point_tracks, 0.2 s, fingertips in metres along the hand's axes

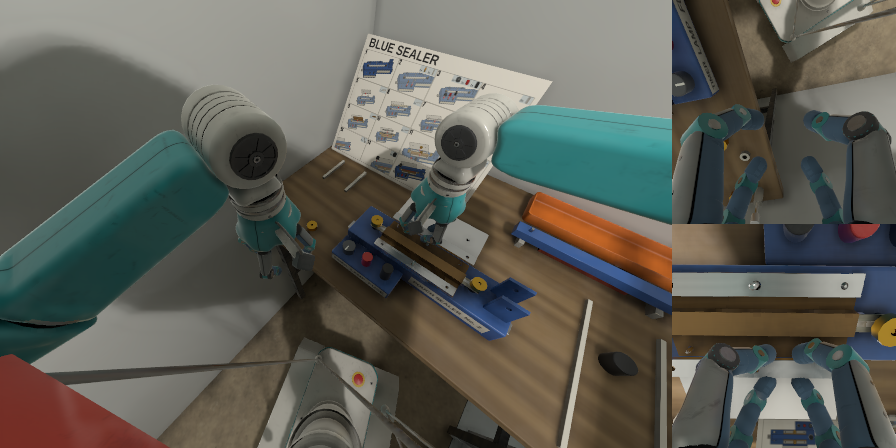R 171 10 445, 2 57 82, -10 -82 57, 24, tips 0 -18 122, 18 0 122, 0 18 123, -19 0 122. L -91 47 374, -1 58 82, -11 81 -57, 48, tips 0 31 123, 31 0 123, 0 -31 123, -31 0 123. Base. Head 20 55. Camera 455, 0 -57 -82
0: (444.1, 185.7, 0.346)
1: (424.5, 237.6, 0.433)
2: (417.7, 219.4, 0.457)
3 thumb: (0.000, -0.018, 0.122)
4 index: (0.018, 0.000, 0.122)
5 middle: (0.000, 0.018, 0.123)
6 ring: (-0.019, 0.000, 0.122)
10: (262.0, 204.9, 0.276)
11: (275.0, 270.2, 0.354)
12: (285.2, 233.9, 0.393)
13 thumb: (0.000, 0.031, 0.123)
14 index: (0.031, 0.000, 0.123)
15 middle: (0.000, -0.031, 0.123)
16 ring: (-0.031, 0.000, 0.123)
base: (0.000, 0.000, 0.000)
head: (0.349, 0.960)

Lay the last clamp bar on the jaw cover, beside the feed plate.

0: (443.2, 186.4, 0.347)
1: (422.6, 235.0, 0.437)
2: (418.1, 222.9, 0.454)
3 thumb: (0.000, -0.009, 0.118)
4 index: (0.005, -0.002, 0.116)
5 middle: (0.000, 0.004, 0.116)
6 ring: (-0.006, -0.002, 0.116)
10: (261.9, 204.9, 0.275)
11: (274.9, 270.3, 0.354)
12: (285.2, 233.9, 0.393)
13 thumb: (0.000, 0.031, 0.122)
14 index: (0.032, 0.000, 0.123)
15 middle: (0.000, -0.032, 0.123)
